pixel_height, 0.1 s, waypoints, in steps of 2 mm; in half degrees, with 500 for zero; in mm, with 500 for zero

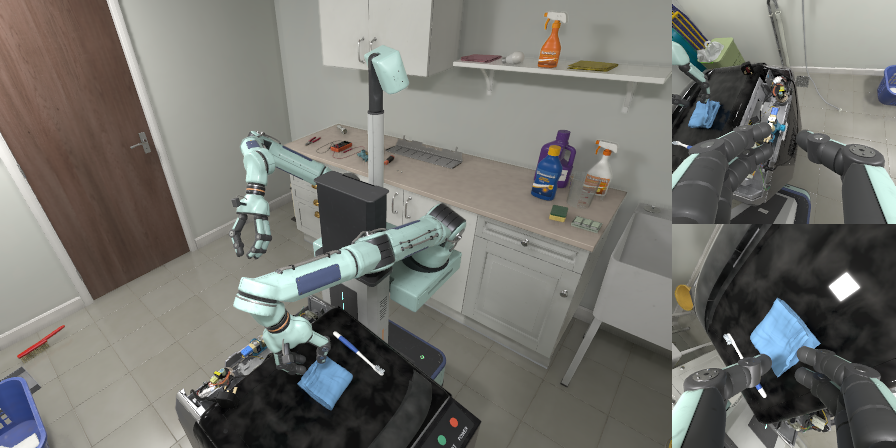R -114 800 618, 29 95 14, -95 30 -5, 31, tips 0 -27 176, 15 26 178, -15 26 178. L -317 680 937, -17 79 -59, -88 15 44, 30, tips 0 27 176, 15 -25 178, -15 -26 178. Camera 1869, -3 54 84, 100 6 0

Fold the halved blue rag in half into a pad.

R309361533498506507501t500500500i500500500m500500500 L246250594500500500501t500500501i500500500m500499500
